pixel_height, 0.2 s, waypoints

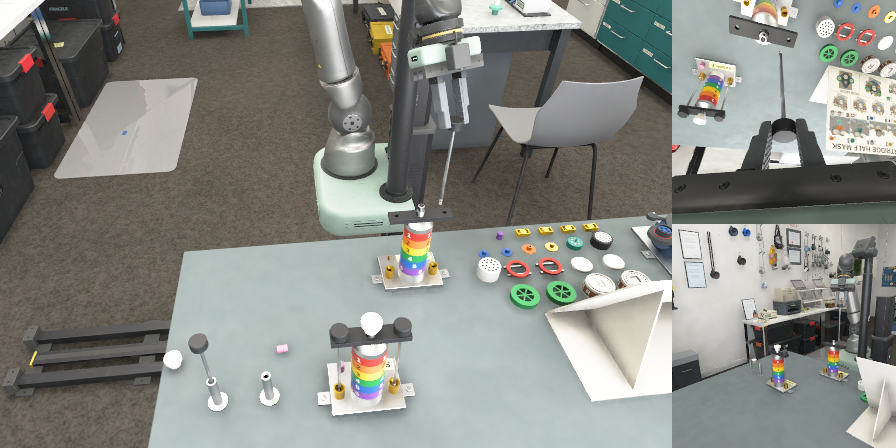R 194 397 707, 20 88 -43, 91 0 43, 25. Camera 789, 0 66 75, 100 0 0

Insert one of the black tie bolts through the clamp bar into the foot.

R457123377500499500475
